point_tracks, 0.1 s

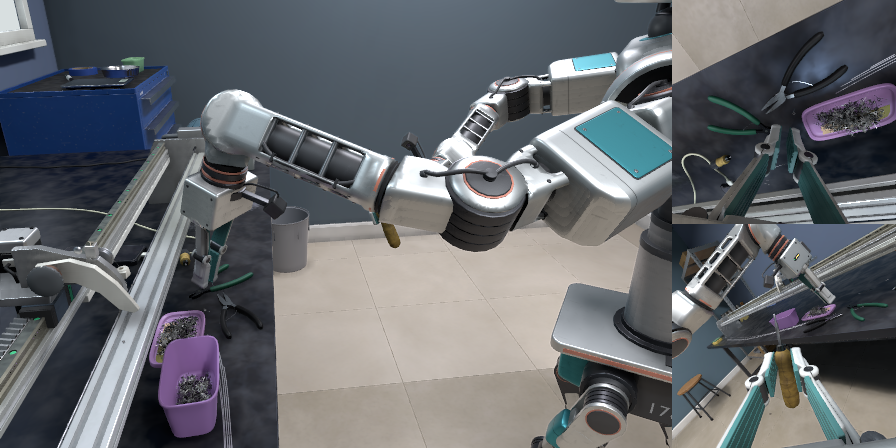R 89 -18 963, -60 44 -67, -72 8 69, 20. L -208 79 856, -27 82 51, -46 36 -81, 10. Camera 468, -2 -92 -39
0: (417.8, 186.5, 1.043)
1: (393.4, 211.9, 0.949)
2: (376.0, 213.9, 0.977)
10: (216.0, 210.2, 0.795)
11: (198.3, 276.5, 0.844)
12: (210.8, 268.3, 0.869)

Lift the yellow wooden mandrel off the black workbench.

0: (415.8, 184.5, 1.043)
1: (388.4, 213.4, 0.957)
2: (379.2, 212.9, 0.970)
10: (211.6, 223.2, 0.807)
11: (193.6, 287.7, 0.856)
12: (205.9, 279.5, 0.880)
